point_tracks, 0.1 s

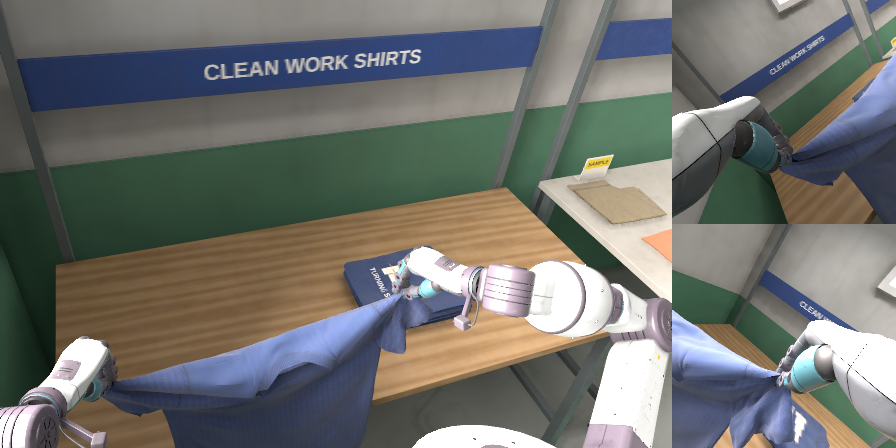R 143 139 1179, -36 48 80, -56 -80 22, 0, tips 20 52 154, 29 68 156, 6 63 154. L -412 274 1002, -5 41 91, -6 91 -42, 0, tips 21 -49 154, 30 -63 155, 6 -63 155. Base. Camera 1262, 8 -78 -62
0: (431.6, 265.0, 1.083)
1: (406.0, 292.8, 1.177)
2: (400.3, 285.0, 1.181)
3: (0.020, 0.052, 0.154)
4: (0.029, 0.068, 0.156)
5: (0.006, 0.063, 0.154)
10: (80.2, 364.2, 0.893)
11: (103.0, 382.4, 0.998)
12: (105.6, 371.0, 1.006)
13: (0.021, -0.049, 0.154)
14: (0.030, -0.063, 0.155)
15: (0.006, -0.063, 0.155)
base: (0.000, 0.000, 0.000)

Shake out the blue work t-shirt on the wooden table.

0: (422.7, 272.0, 1.116)
1: (399.4, 299.2, 1.210)
2: (393.9, 291.6, 1.214)
3: (0.025, 0.085, 0.139)
4: (0.028, 0.043, 0.145)
5: (0.007, 0.054, 0.149)
10: (83.8, 368.8, 0.923)
11: (104.8, 387.7, 1.026)
12: (107.3, 376.6, 1.035)
13: (0.025, -0.081, 0.139)
14: (0.028, -0.042, 0.145)
15: (0.007, -0.052, 0.149)
